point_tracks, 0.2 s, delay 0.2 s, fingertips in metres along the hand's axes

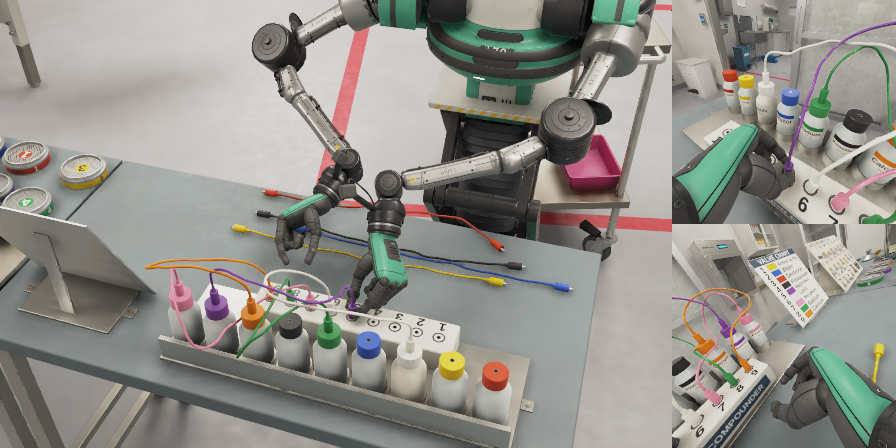R -74 65 1509, 1 94 -34, -100 2 1, 15, tips 14 26 125, 15 68 126, 6 44 74, -10 40 66, -21 39 60. L 33 146 1376, -52 81 27, -49 -55 68, 3, tips 14 -34 124, 16 -58 126, 7 -45 63, -10 -44 55, -22 -42 51. Base. Camera 1072, -3 -77 -64
0: (296.2, 198.3, 1.549)
1: (305.2, 256.7, 1.508)
2: (286.9, 257.0, 1.509)
3 thumb: (0.014, 0.026, 0.125)
4 index: (0.015, 0.068, 0.126)
5 middle: (0.006, 0.044, 0.074)
6 ring: (-0.010, 0.040, 0.066)
7 little: (-0.021, 0.039, 0.060)
10: (391.5, 251.9, 1.343)
11: (350.9, 303.0, 1.383)
12: (357.5, 311.0, 1.368)
13 thumb: (0.014, -0.034, 0.124)
14 index: (0.016, -0.058, 0.126)
15 middle: (0.007, -0.045, 0.063)
16 ring: (-0.010, -0.044, 0.055)
17 little: (-0.022, -0.042, 0.051)
base: (0.000, 0.000, 0.000)

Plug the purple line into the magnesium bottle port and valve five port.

0: (289.2, 183.5, 1.536)
1: (298.8, 245.0, 1.528)
2: (281.2, 245.1, 1.521)
4 index: (0.015, 0.067, 0.126)
5 middle: (0.006, 0.043, 0.074)
6 ring: (-0.010, 0.040, 0.065)
10: (394.0, 250.2, 1.343)
11: (352.8, 300.6, 1.385)
12: (360.6, 310.1, 1.367)
13 thumb: (0.014, -0.030, 0.125)
14 index: (0.016, -0.061, 0.126)
15 middle: (0.006, -0.045, 0.063)
